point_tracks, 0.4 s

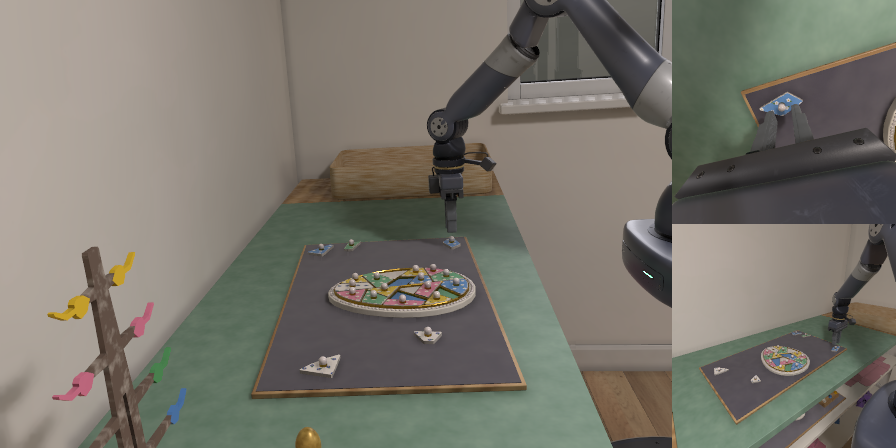R 255 2 1439, 8 96 28, -7 28 -96, 24. Base. Camera 484, -8 -96 -28
0: (448.3, 170.8, 1.405)
1: (449.1, 221.1, 1.460)
2: (451.1, 226.7, 1.418)
base: (0.000, 0.000, 0.000)

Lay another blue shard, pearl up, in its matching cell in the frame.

0: (448.2, 173.9, 1.410)
1: (449.0, 223.8, 1.464)
2: (451.1, 229.5, 1.422)
